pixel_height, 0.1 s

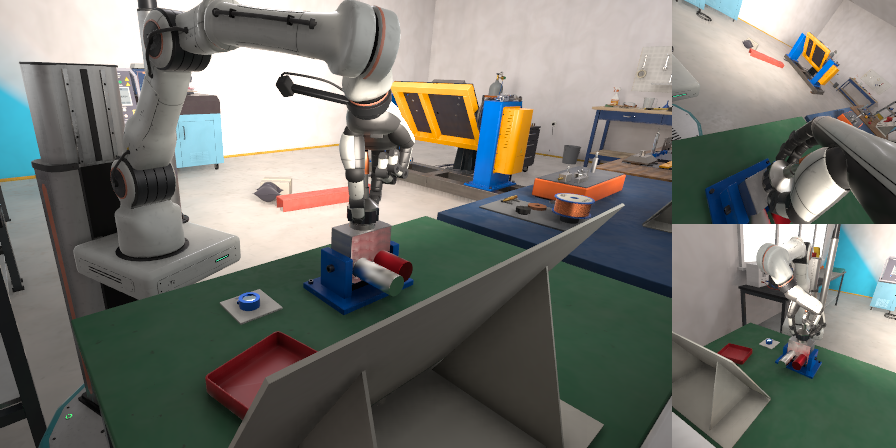R 53 217 691, 1 100 0, 29 0 96, 47, tips 20 32 176, 34 100 178, 9 101 178, -14 61 79, -31 60 72. Camera 381, 1 34 94, 100 -3 0

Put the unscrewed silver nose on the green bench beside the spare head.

R362202170500488502485t502530492i498485497m500484495r500500500l501500501
